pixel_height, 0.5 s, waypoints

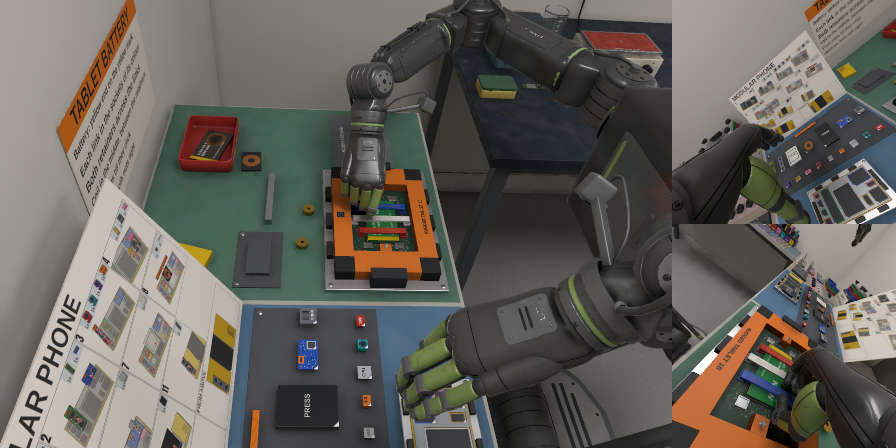R 108 692 705, 3 100 -1, -5 -1 -100, 4, tips 17 33 107, 18 61 108, 6 44 74, -10 40 65, -21 39 59. L 158 463 244, 0 100 0, 100 0 3, 96, tips 15 12 123, 21 -106 124, 4 -106 125, -13 -107 122, -28 -104 102. Base. Camera 710, 5 73 69, 100 -7 0

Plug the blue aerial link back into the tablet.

R377205018502491503496t500501500i502491500m500500500r500500501l500500500 L467376247500500500500 B500500500
